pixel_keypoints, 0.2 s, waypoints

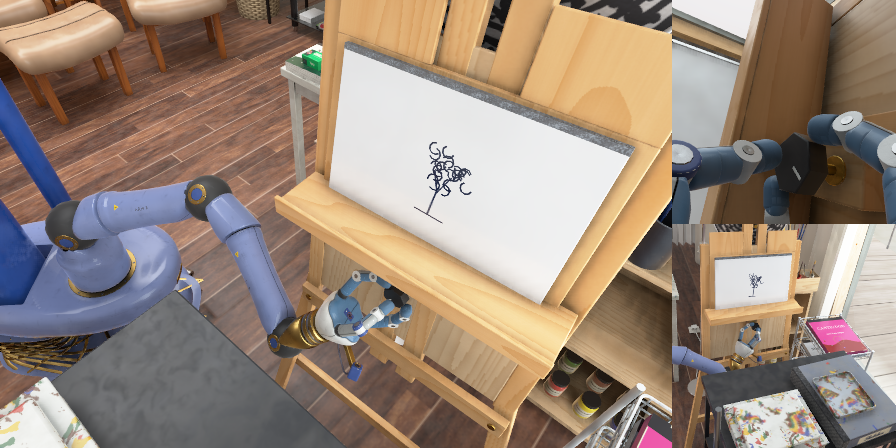R 86 118 697, 71 -38 -60, 40 -48 78, 29, tips 0 -10 138, 27 10 146, -26 9 146. Camera 1396, 0 -68 -73

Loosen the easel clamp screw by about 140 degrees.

R497627483554637480565593500t500483505i507507500m493508500
